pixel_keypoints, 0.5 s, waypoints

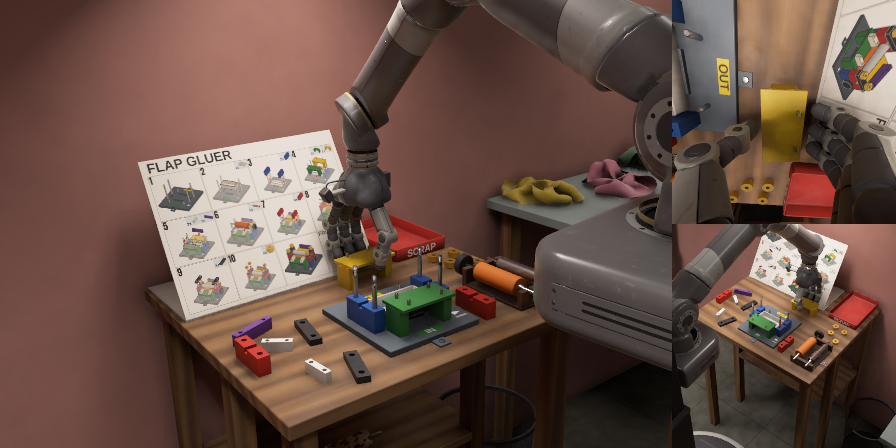R 55 56 1368, 3 94 33, -62 -24 75, 67, tips 0 -46 176, 30 44 178, 0 44 178, -30 44 178. Base. Camera 547, -4 -95 -32

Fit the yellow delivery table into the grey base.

R526454500540550503515534497t500504500i500496500m500496500r500495500 B500500500
